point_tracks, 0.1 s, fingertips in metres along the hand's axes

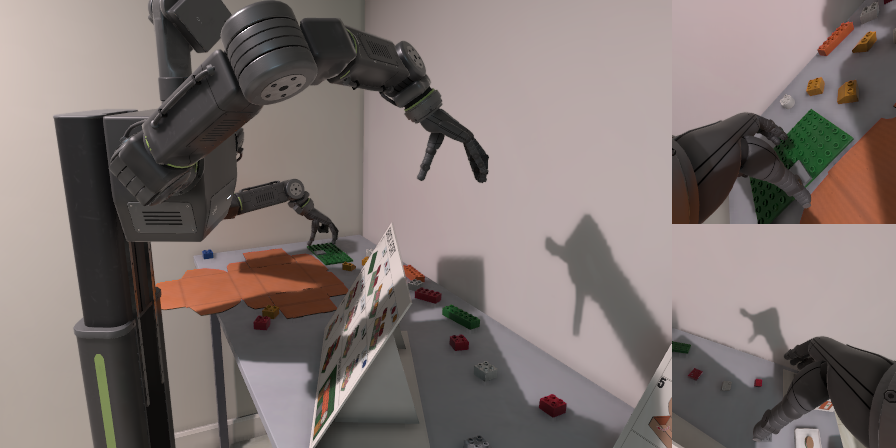R 199 -85 892, 0 96 27, 100 1 -3, 81, tips 13 -10 103, 18 89 104, 3 90 105, -11 90 102, -24 88 86. L -46 57 1695, 0 96 27, -97 7 -24, 69, tips 13 3 104, 20 -78 106, 5 -80 105, -9 -34 56, -18 -33 50. Base. Camera 570, 0 -96 -27
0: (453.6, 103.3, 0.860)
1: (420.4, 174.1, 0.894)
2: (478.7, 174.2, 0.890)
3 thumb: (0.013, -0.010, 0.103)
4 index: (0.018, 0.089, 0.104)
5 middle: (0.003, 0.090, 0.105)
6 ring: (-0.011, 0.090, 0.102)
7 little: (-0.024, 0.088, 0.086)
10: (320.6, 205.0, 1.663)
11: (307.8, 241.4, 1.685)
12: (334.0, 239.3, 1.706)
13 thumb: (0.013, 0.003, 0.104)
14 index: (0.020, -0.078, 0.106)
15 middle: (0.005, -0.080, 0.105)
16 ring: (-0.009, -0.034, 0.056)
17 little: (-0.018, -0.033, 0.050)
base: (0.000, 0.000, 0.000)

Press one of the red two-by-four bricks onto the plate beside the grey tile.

0: (453.5, 103.4, 0.859)
1: (420.4, 174.2, 0.893)
2: (478.8, 174.3, 0.890)
10: (329.3, 208.2, 1.613)
11: (317.8, 244.5, 1.647)
12: (341.3, 244.6, 1.644)
13 thumb: (0.013, -0.003, 0.105)
14 index: (0.020, -0.072, 0.105)
15 middle: (0.005, -0.072, 0.105)
16 ring: (-0.009, -0.034, 0.055)
